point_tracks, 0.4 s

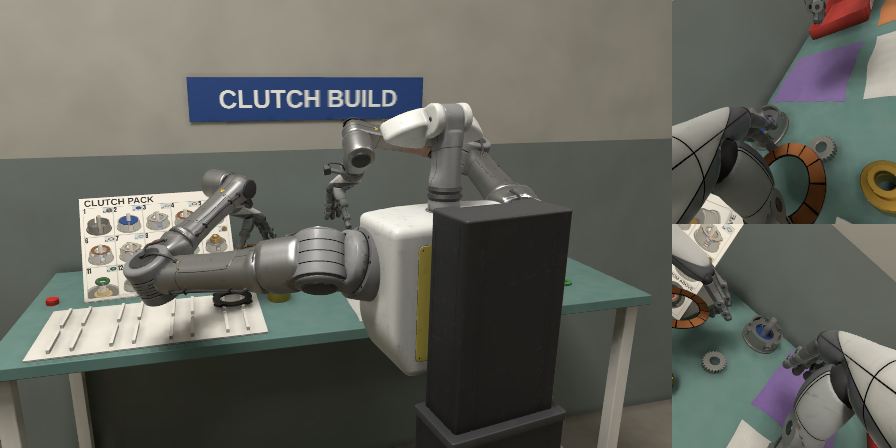R 4 -12 1463, 1 97 25, -37 -23 90, 104, tips 9 -10 133, 25 112 135, 7 113 135, -11 113 131. L -232 71 1492, 3 97 25, -48 24 -85, 104, tips 9 8 132, 27 -136 123, 8 -108 138, -15 -139 120. Base. Camera 564, 0 -97 -25
0: (336.1, 176.7, 1.433)
1: (344.9, 223.8, 1.407)
2: (328.6, 214.2, 1.519)
3: (0.009, -0.010, 0.133)
4: (0.025, 0.112, 0.135)
5: (0.007, 0.113, 0.135)
6: (-0.011, 0.113, 0.131)
10: (251.5, 207.0, 1.462)
11: (241.0, 253.8, 1.440)
12: (267.1, 241.8, 1.545)
13: (0.009, 0.008, 0.132)
14: (0.027, -0.136, 0.123)
15: (0.008, -0.108, 0.138)
16: (-0.015, -0.139, 0.120)
base: (0.000, 0.000, 0.000)

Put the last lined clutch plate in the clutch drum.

0: (336.2, 176.7, 1.433)
1: (344.9, 223.8, 1.407)
2: (328.6, 214.2, 1.519)
10: (267.1, 200.7, 1.535)
11: (257.4, 244.9, 1.518)
12: (281.7, 234.3, 1.615)
13: (0.011, -0.003, 0.134)
15: (0.008, -0.094, 0.138)
16: (-0.015, -0.140, 0.120)
